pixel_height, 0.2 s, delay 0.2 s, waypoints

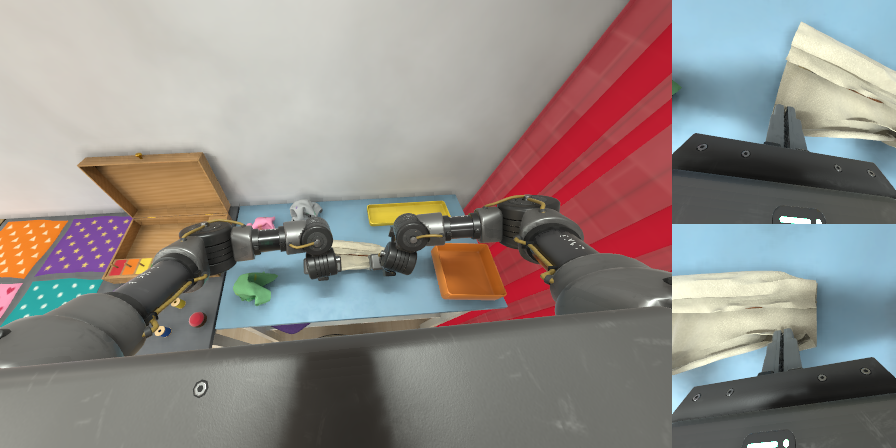R 157 730 311, -2 94 34, 100 0 8, 2. L -44 729 297, -4 94 34, 100 1 8, 3. Base. Head -5 57. Camera 788, 0 84 54, 100 0 0

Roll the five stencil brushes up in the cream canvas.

R380262058500500500498 L322266058500500500497 B500500500 E501500
